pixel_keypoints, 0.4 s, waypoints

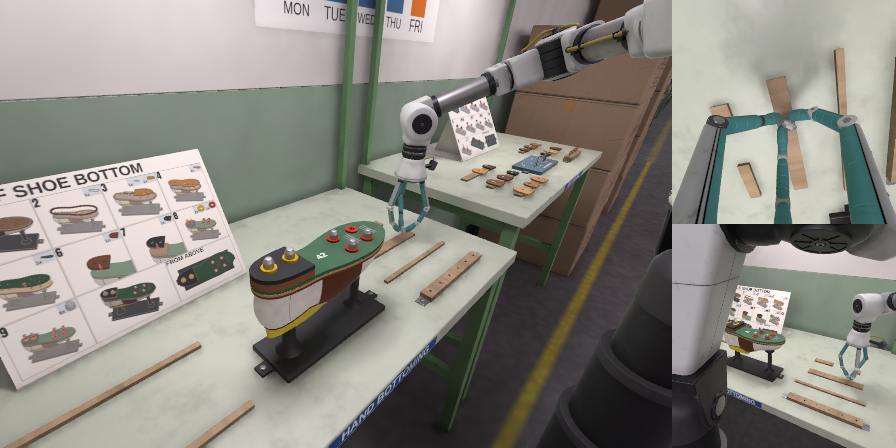R 186 9 977, -5 89 45, 7 46 -89, 12, tips 0 -10 198, 13 6 198, -12 4 199. Base. Camera 482, 5 -89 -45

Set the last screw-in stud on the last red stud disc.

R567413449559479428565482439t500500500i494498498m506499498 B500500500
